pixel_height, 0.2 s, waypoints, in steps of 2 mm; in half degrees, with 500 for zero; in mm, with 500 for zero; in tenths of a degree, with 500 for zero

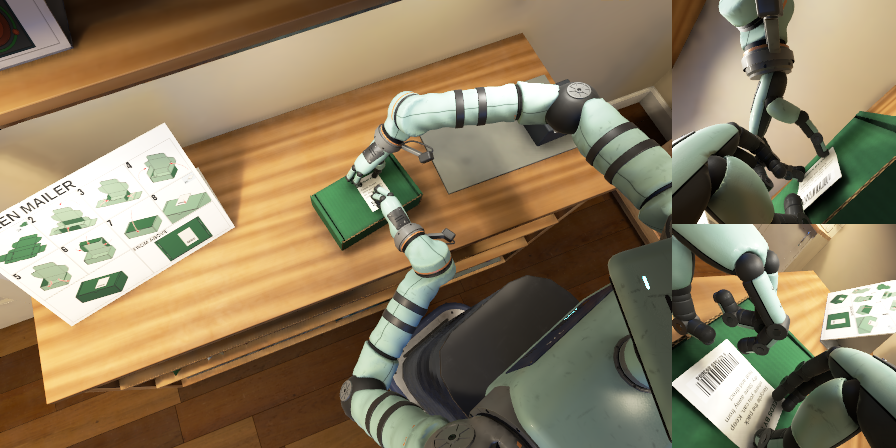R 44 929 432, -1 100 0, -89 -1 -45, 27, tips 13 20 104, 17 59 105, 3 59 105. L 70 922 370, -34 79 51, 44 61 -65, 10, tips 15 -23 90, 14 -55 92, 5 -36 62. Base. Camera 1826, -3 94 33, 100 3 0

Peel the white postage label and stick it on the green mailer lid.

R366179445500500499503t499500501i500500500m500506502 L382208454500501500509t499508500i499492499m500500500 B500500500
